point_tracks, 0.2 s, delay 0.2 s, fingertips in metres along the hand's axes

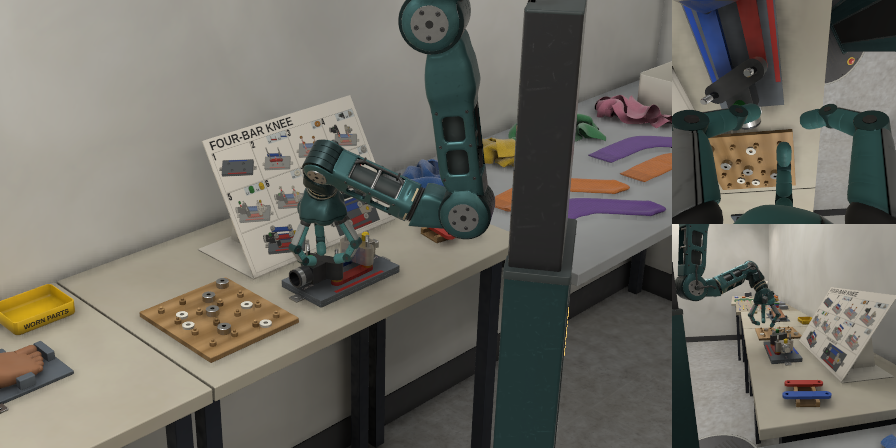R -23 70 2092, 3 91 42, 14 41 -90, 47, tips 0 -39 146, 25 14 137, -24 14 137. Base. Camera 1052, -1 -91 -42
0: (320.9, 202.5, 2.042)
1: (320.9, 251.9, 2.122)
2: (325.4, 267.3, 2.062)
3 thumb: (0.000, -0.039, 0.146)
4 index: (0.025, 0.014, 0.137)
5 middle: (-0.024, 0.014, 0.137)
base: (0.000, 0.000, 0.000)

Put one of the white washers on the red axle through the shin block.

0: (302.1, 211.9, 2.013)
1: (299.1, 263.7, 2.087)
2: (310.2, 275.5, 2.041)
3 thumb: (0.000, -0.026, 0.136)
4 index: (0.023, 0.014, 0.137)
5 middle: (-0.022, 0.013, 0.137)
